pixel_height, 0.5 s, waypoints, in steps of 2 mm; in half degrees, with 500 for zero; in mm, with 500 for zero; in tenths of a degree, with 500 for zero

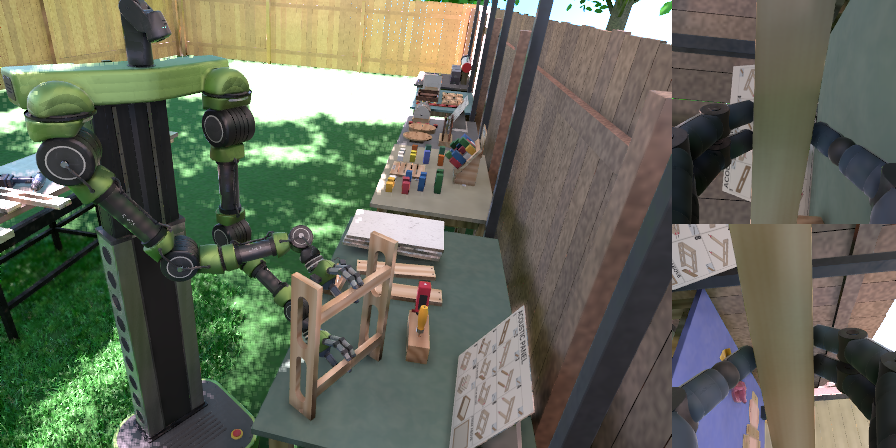R 94 729 1011, 73 -1 -69, 0 -100 1, 35, tips 0 -26 144, 12 26 146, -12 26 147. L 94 990 1010, 73 0 -68, 0 100 0, 35, tips 0 26 144, 12 -27 147, -12 -27 147. Base. Camera 1867, 3 46 89, 100 -6 0

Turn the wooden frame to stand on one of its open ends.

R354291568500500500519t500490501i500510500m500510500 L347361439500500500519t500510501i500491500m500491500 B500500500
